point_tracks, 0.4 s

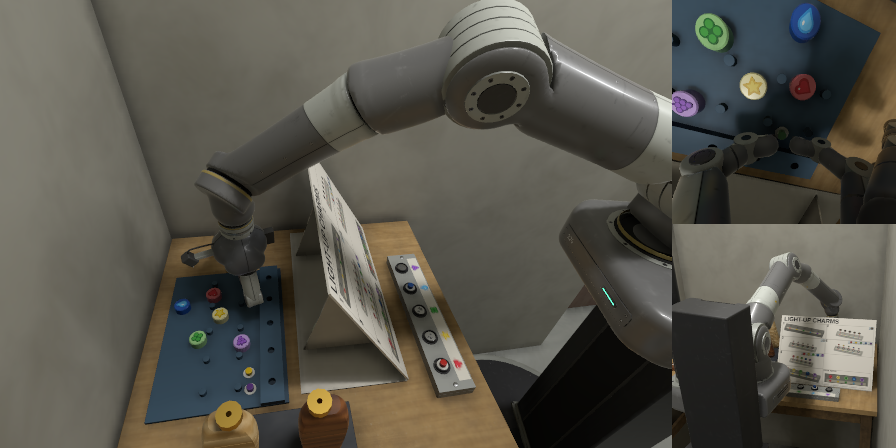R -188 134 768, -7 72 69, -43 -65 63, 13, tips 0 -19 158, 30 124 157, 0 17 160, -30 125 157. Base. Camera 1451, 4 -77 -64
0: (239.7, 248.5, 0.685)
1: (248.3, 292.4, 0.758)
2: (244.1, 280.6, 0.779)
3: (0.000, -0.019, 0.158)
4: (0.030, 0.124, 0.157)
5: (0.000, 0.017, 0.160)
6: (-0.030, 0.125, 0.157)
base: (0.000, 0.000, 0.000)

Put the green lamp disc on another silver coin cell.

0: (240.6, 253.1, 0.694)
1: (249.0, 296.1, 0.767)
2: (244.8, 284.3, 0.787)
3: (0.000, -0.020, 0.158)
5: (0.000, 0.016, 0.160)
